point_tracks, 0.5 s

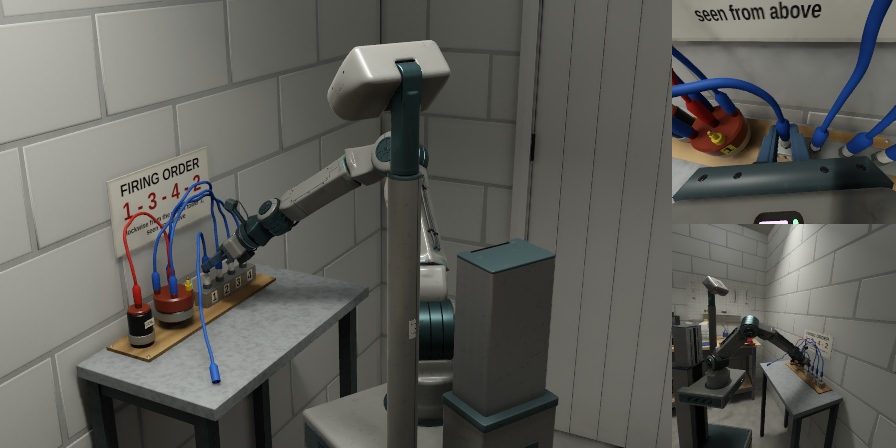R -310 98 1955, -77 51 39, 25 -31 92, 16. Base. Camera 850, -2 -94 -33
0: (243.4, 238.4, 1.909)
1: (205.1, 265.9, 1.939)
2: (210.9, 260.7, 1.972)
base: (0.000, 0.000, 0.000)

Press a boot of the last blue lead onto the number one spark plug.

0: (244.0, 247.3, 1.917)
1: (207.2, 273.5, 1.954)
2: (210.4, 270.5, 1.972)
